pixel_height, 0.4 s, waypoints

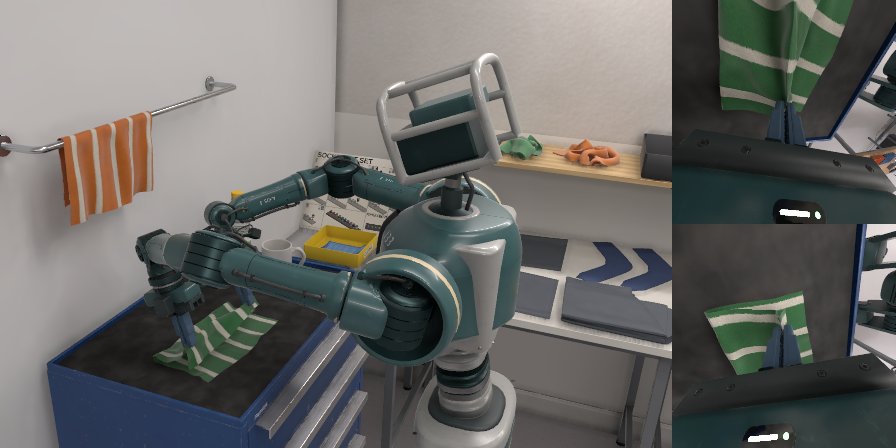R -188 753 1390, 29 95 -12, 88 -31 -36, 2. L -287 753 1210, 29 95 -13, 88 -32 -36, 3. Base. Camera 973, 1 37 93, 100 -2 0

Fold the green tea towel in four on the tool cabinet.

R252308200500500499498 L192348203500500500503 B500500500
